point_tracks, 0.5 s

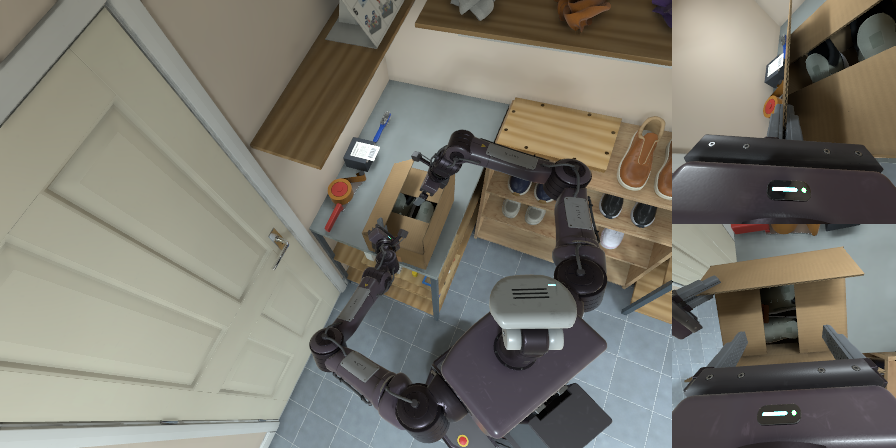R 303 -123 1415, -15 30 94, 44 -83 33, 110. L 164 -6 1483, -1 -63 78, 74 52 43, 3. Base. Camera 2394, -23 -41 -88
0: (436.1, 173.1, 1.302)
1: (415.8, 202.8, 1.394)
2: (429.7, 172.5, 1.437)
10: (383.8, 243.4, 1.390)
11: (382.5, 222.9, 1.488)
12: (378.1, 219.6, 1.478)
base: (0.000, 0.000, 0.000)

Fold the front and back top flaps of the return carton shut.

0: (469.6, 181.4, 1.250)
1: (440.3, 207.5, 1.342)
2: (454.0, 175.1, 1.381)
10: (384.5, 243.5, 1.390)
11: (383.0, 222.7, 1.487)
12: (379.2, 219.8, 1.479)
